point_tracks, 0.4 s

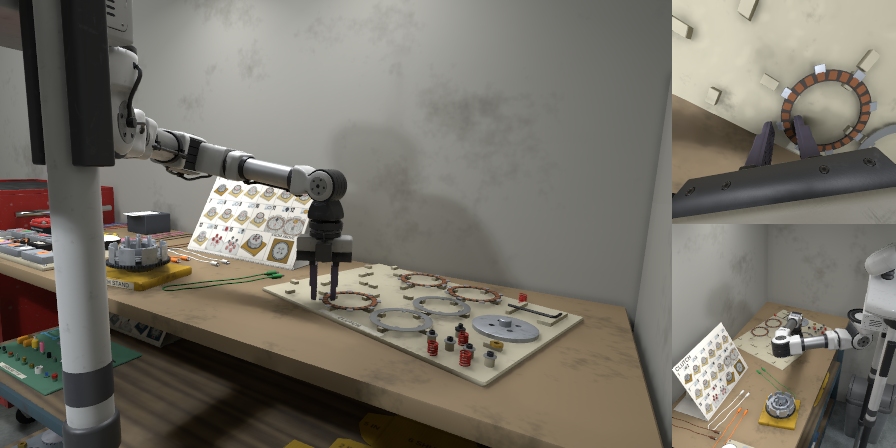R -26 144 878, -3 99 14, 100 4 -3, 28. Base. Camera 299, 4 -99 -14
0: (324.3, 235.5, 0.861)
1: (310.9, 292.0, 0.879)
2: (334.2, 293.1, 0.877)
base: (0.000, 0.000, 0.000)

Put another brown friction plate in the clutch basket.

0: (324.2, 237.4, 0.861)
1: (315.4, 294.0, 0.879)
2: (329.5, 294.7, 0.878)
